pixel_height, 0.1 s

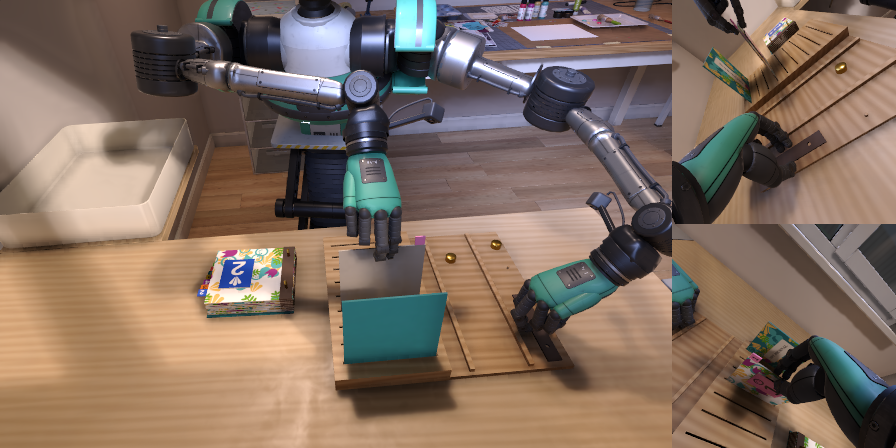R 56 411 440, 1 99 -12, 8 -12 -99, 4, tips 15 37 125, 24 56 126, 6 58 125, -10 40 66, -22 39 60. L 307 547 405, 0 100 0, 100 0 8, 21, tips 15 -28 124, 23 -64 126, 6 -64 125, -10 -40 66, -22 -39 59. Base. Camera 570, -2 64 77, 100 3 0

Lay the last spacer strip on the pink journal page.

R382248158500500500496t500505500i500495500m500495500r500500500l500500500 L536320020500500500492t500496500i500505500m500505500r500500500l500500500 B500500500
